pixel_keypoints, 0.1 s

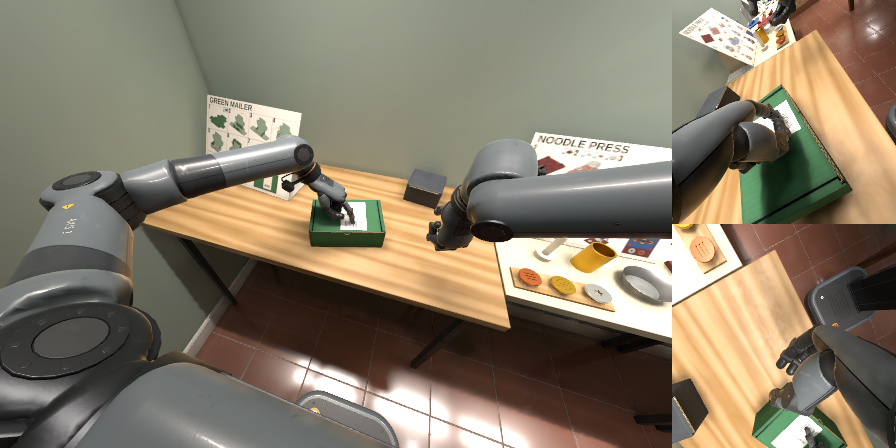R 237 -3 516, -6 -18 98, 6 98 19, 30, tips 17 23 123, 26 70 125, 6 70 125, -13 40 66. L -15 -20 663, -5 72 69, -100 -4 -3, 0, tips 35 -77 94, 30 -111 120, 6 -40 65, -13 -37 59. Head 18 47. Camera 1354, 0 -68 -73

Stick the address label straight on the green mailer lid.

R656513470618481479617508476t500500500i500500500m500500500r500500500 L495440504491490503497491503t501500501i500501500m500500500r500499500
